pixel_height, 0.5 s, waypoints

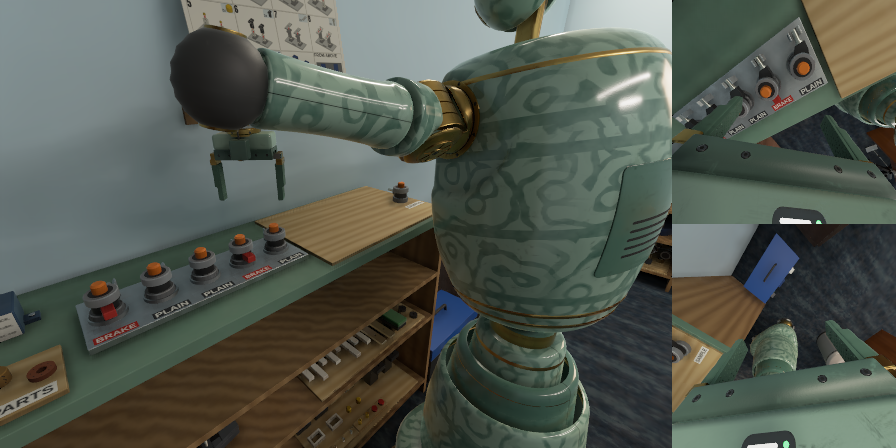R 532 193 1095, 0 100 0, 99 0 11, 110. L -177 202 627, 0 100 -1, 100 0 -5, 110. Base. Camera 371, -1 40 92, 100 2 0

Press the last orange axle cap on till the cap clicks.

R495141178 L248192173499500500500 B500500500
